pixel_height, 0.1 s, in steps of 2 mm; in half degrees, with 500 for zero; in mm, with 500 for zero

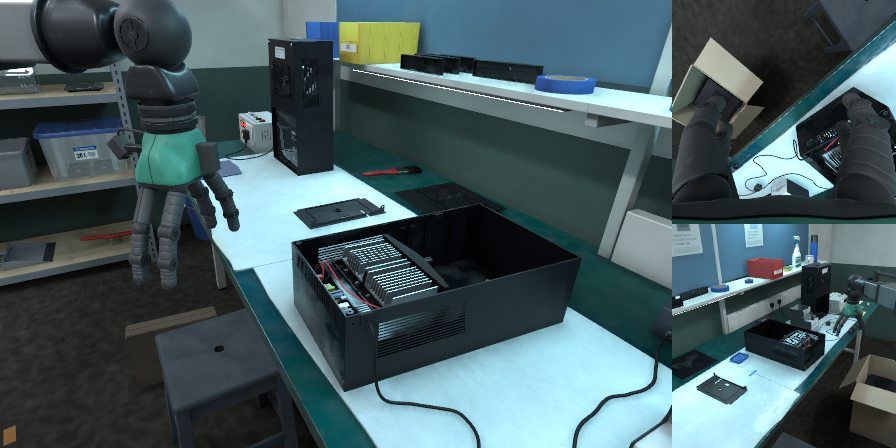R -181 259 471, 2 100 -1, 28 0 96, 126, tips 18 -74 147, 18 74 147, -18 74 147, -18 -74 147. Camera 1267, 0 44 90, 100 -1 0

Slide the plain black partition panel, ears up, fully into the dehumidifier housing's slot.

R221232504498494494500
